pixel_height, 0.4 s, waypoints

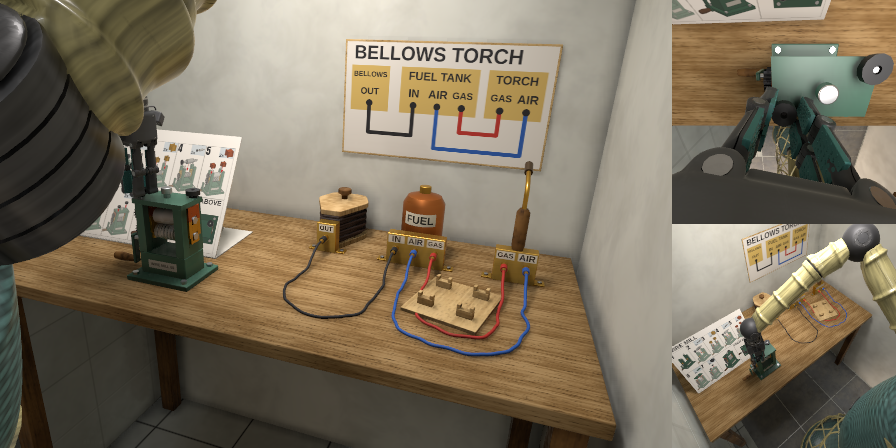R -391 269 956, 0 100 0, 81 0 -59, 26. Base. Camera 474, 1 34 94, 100 -3 0

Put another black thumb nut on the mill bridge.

R138183205500550500492
